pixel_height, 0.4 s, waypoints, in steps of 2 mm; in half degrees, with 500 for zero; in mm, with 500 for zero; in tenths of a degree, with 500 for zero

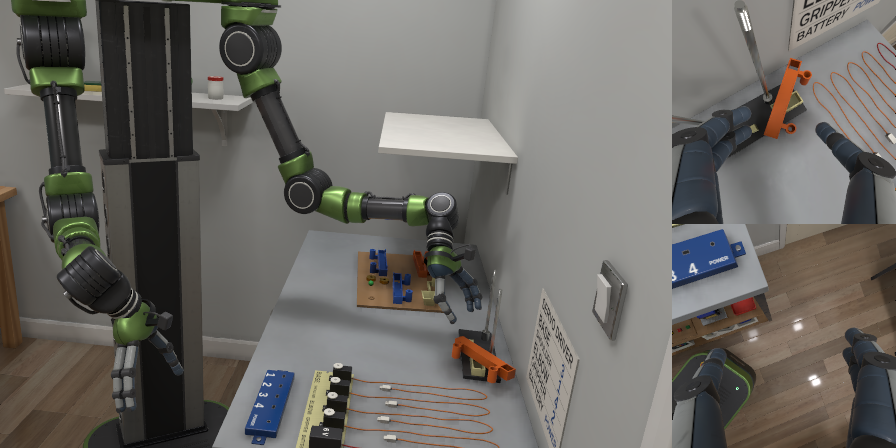R -294 652 944, 29 93 -22, -37 -11 -92, 126, tips 0 -75 146, 12 74 147, -12 74 147. L 320 624 1243, 41 83 -38, -69 1 -72, 71, tips 0 44 146, 12 -44 147, -12 -44 147. Base. Camera 1556, 2 33 94, 100 -5 0

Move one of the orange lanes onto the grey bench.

R152383452500500500500 L462328444499527500493t500497500i500503500m500503500 B500500500
